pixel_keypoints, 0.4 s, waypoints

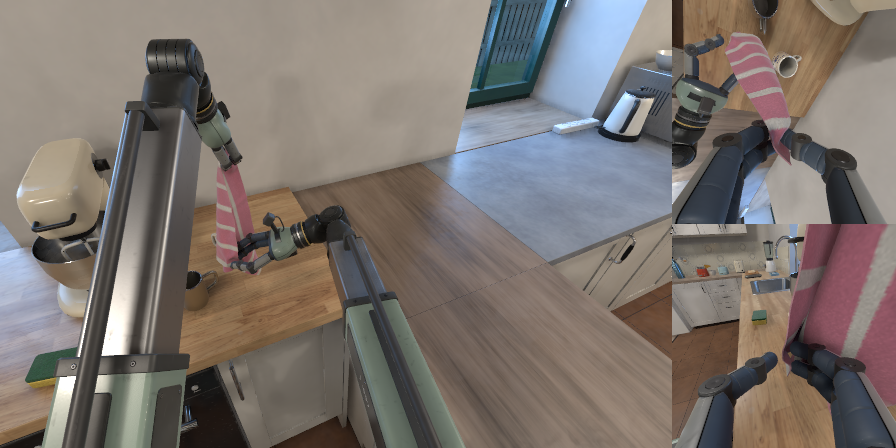R -230 82 805, -93 35 10, -15 -62 77, 13, tips 0 -16 145, 12 15 146, -12 14 146. L -228 -136 710, -2 35 94, -66 -71 25, 0, tips 0 3 143, 12 -5 145, -12 -7 145. Camera 745, 0 -78 -63

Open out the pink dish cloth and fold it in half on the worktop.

R448525500401557504402546496t500504500i500496500m500496500 L370345500t500495497i500506497m500508497
